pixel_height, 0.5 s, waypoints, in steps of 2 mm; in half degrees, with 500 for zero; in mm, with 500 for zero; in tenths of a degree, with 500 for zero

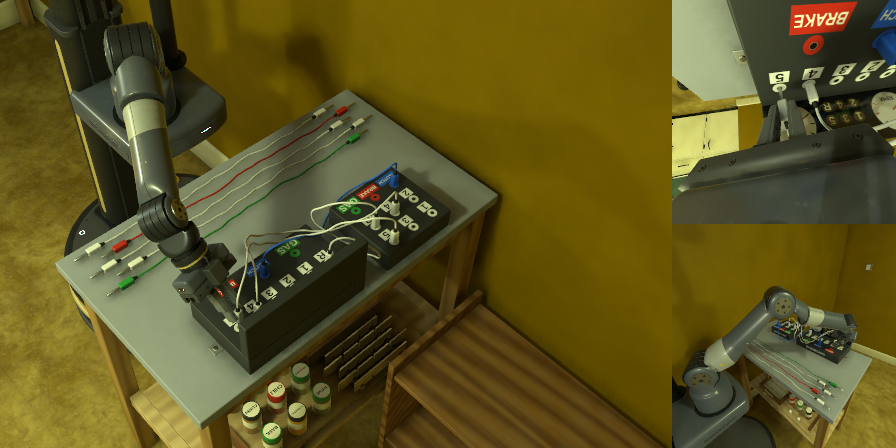R -159 1249 871, 53 79 -32, 52 0 85, 13. Base. Camera 2144, 2 75 66, 100 -2 0

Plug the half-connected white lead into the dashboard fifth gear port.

R234314441500500500487 B500500500
